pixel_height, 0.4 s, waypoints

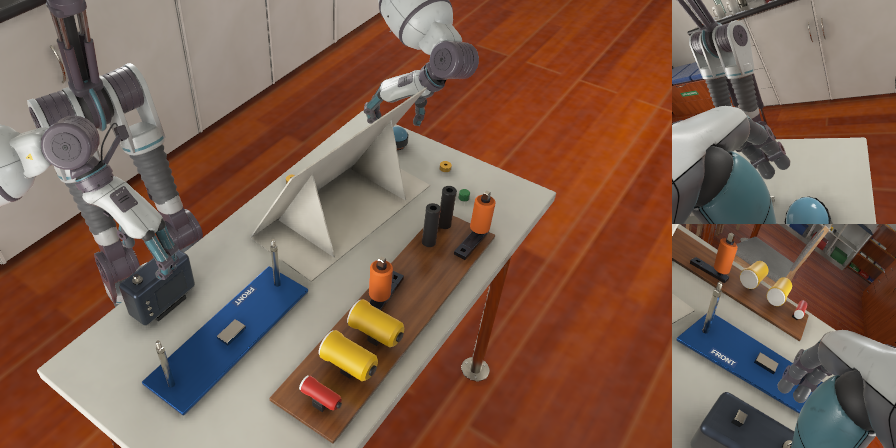R -362 921 863, -6 100 4, 79 7 -61, 82, tips 22 6 153, 34 109 155, 9 109 154. L 150 984 1387, 2 98 21, 99 1 -12, 80, tips 22 -8 153, 34 -108 155, 9 -108 154. Base. Camera 1080, 0 70 71, 100 0 0

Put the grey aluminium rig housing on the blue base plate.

R151271104500500500499t500500500i500499500m500500500 L396135032500500499501t500500500i500501500m500500500 B500500500
